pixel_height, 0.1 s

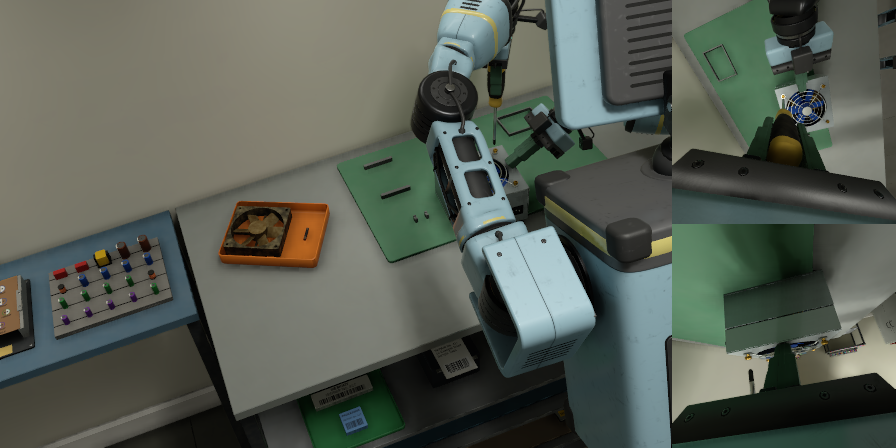R 232 1122 1232, -78 59 -20, 24 0 -97, 0. L 203 950 1278, 1 100 0, -25 0 -97, 31. Base. Camera 1235, -9 71 69, 99 13 0

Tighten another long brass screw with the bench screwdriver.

R512163105500500498500 L496081285500444500469 B500500500
